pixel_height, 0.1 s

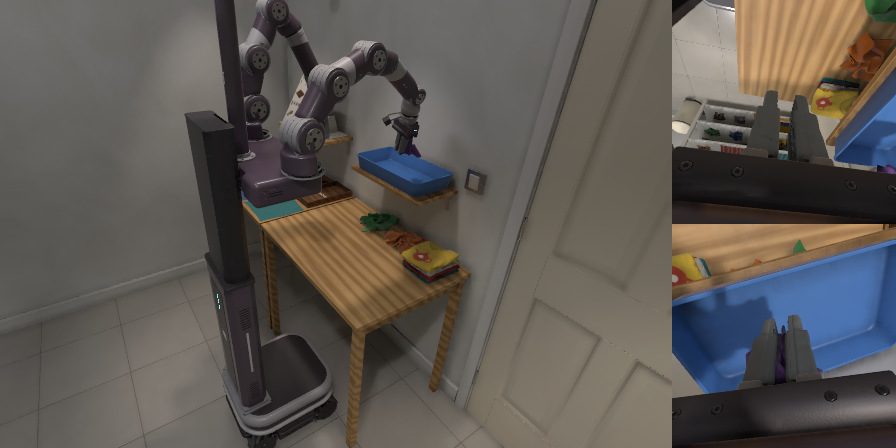R 260 473 1409, -8 96 26, -52 -26 81, 11. L -39 443 1452, 16 95 -26, 84 0 54, 14. Base. Camera 951, 1 50 86, 100 -2 0

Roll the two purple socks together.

R399148478500500500495 B509502500
